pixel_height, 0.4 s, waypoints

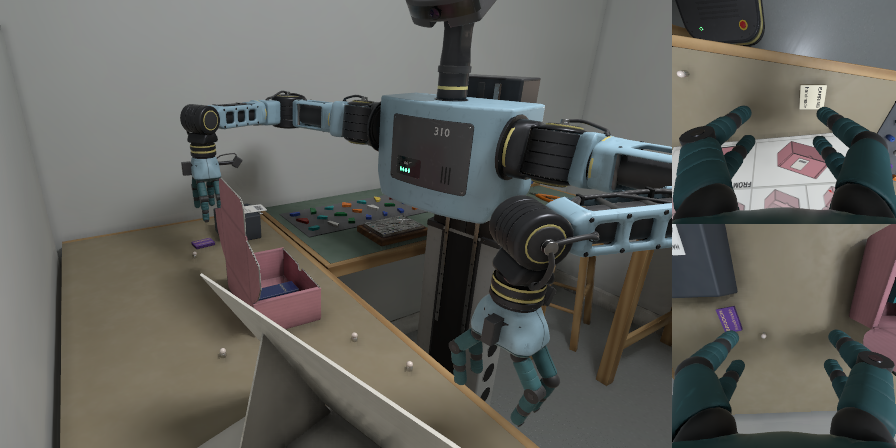R -315 371 1029, 0 100 0, 46 0 -89, 93, tips 19 -55 131, 19 54 131, -19 55 131, -19 -54 131. L 213 403 444, -1 100 1, 61 2 -79, 67, tips 18 42 131, 19 -42 131, -19 -41 131, -19 42 131. Base. Camera 521, 0 37 93, 100 -1 0

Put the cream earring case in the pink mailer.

R208207150500500500499t500500500i500500500r500500500 L536416110499497498499t500500500i500500500m500500500r500500500 B500500500
